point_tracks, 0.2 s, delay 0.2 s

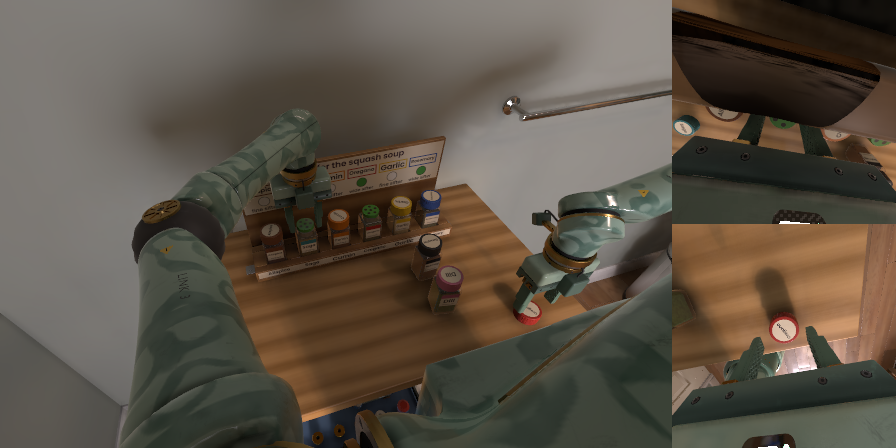R 375 144 642, 3 73 69, 96 -21 19, 59. L -65 -2 726, 3 73 69, 96 -21 19, 46. Base. Camera 609, -2 -72 -69
0: (562.4, 257.5, 0.559)
1: (516.6, 304.9, 0.634)
2: (552.5, 294.1, 0.649)
10: (298.6, 175.8, 0.644)
11: (319.3, 218.9, 0.732)
12: (288.8, 225.5, 0.720)
base: (0.000, 0.000, 0.000)

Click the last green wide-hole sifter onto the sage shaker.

0: (562.4, 257.7, 0.559)
1: (516.6, 304.9, 0.634)
2: (552.5, 294.2, 0.649)
10: (298.1, 174.6, 0.642)
11: (318.9, 217.9, 0.731)
12: (288.4, 224.4, 0.719)
